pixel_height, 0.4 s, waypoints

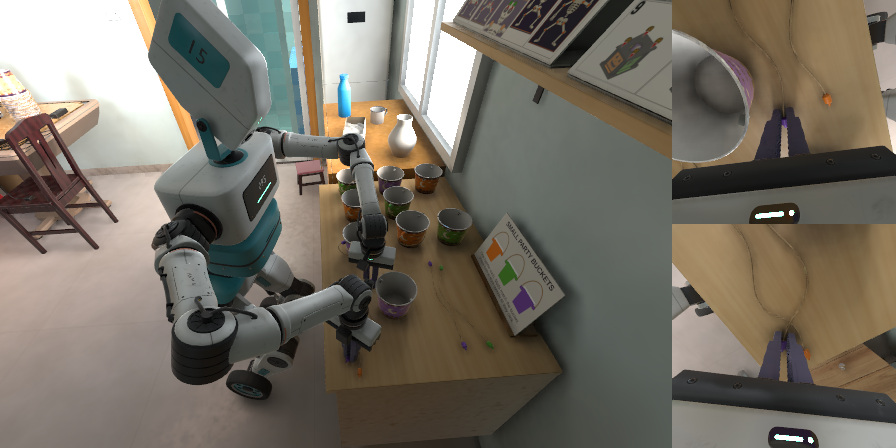R 11 786 361, -3 100 -4, 80 0 -60, 10. L 82 787 590, 1 100 5, -97 0 26, 10. Base. Camera 799, -2 67 75, 100 4 0

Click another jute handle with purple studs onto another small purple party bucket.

R350346044500499500490 L369277043500500500491 B500500500
